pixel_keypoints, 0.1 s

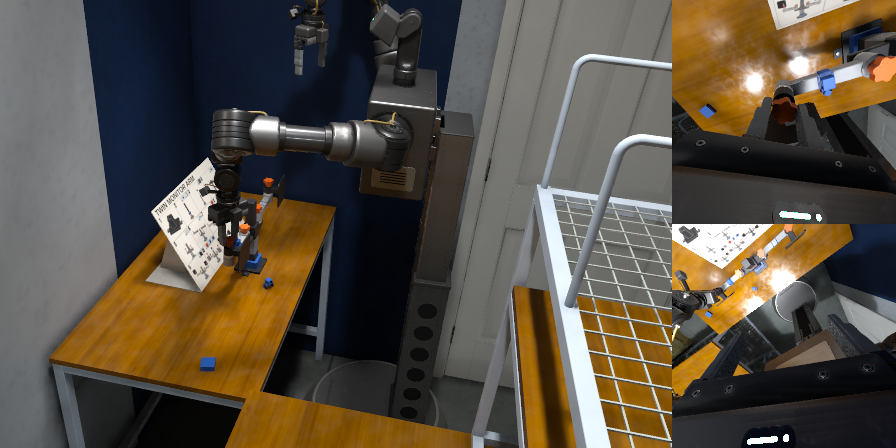R -75 -463 1840, -7 86 50, 53 -39 75, 110. L -315 44 1836, -8 86 51, 68 -33 66, 32. Base. Camera 2013, 7 -86 -50

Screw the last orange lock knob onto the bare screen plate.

R476202500 L392468500395520492388522508 B500500500
